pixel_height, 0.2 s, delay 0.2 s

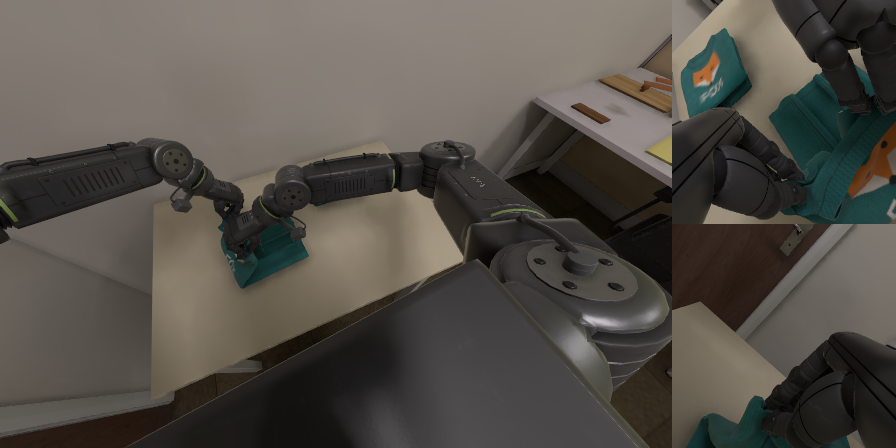R -210 468 223, -27 95 -12, -87 -30 -39, 0, tips 12 28 104, 18 40 105, 4 40 106, -10 38 102, -23 40 92. L -265 476 324, -26 95 -15, -84 -30 -45, 0, tips 13 -31 105, 19 -43 106, 1 -41 106, -10 -38 102, -24 -40 92. Base. Camera 600, 0 84 54, 100 0 0

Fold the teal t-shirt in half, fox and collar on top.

R257249118497500506500t505534482i497480489m501489494r500500500l500500500 L243215111497500506500t505463479i496522488m504511494r500499500l500500500 B500500500
